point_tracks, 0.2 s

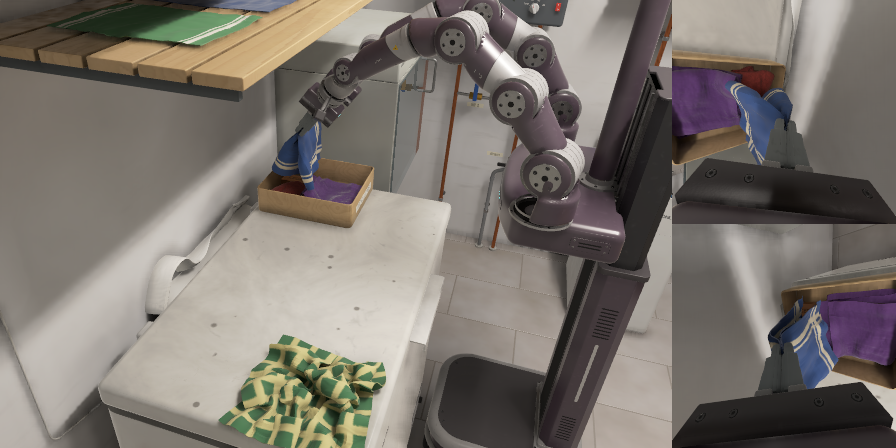R -44 -306 1520, -61 62 50, 75 65 12, 4. L -85 -243 1419, -53 48 69, -74 -66 -11, 3. Base. Camera 812, 2 -84 -54
0: (346.0, 78.6, 1.460)
1: (315.5, 108.3, 1.518)
2: (322.1, 114.2, 1.521)
10: (326.3, 97.6, 1.336)
11: (298.2, 124.6, 1.418)
12: (305.1, 130.9, 1.421)
base: (0.000, 0.000, 0.000)

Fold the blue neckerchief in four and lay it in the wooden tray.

0: (338.4, 80.0, 1.469)
1: (307.8, 109.0, 1.527)
2: (313.6, 114.3, 1.530)
10: (318.2, 99.3, 1.344)
11: (289.8, 124.9, 1.426)
12: (297.1, 131.7, 1.429)
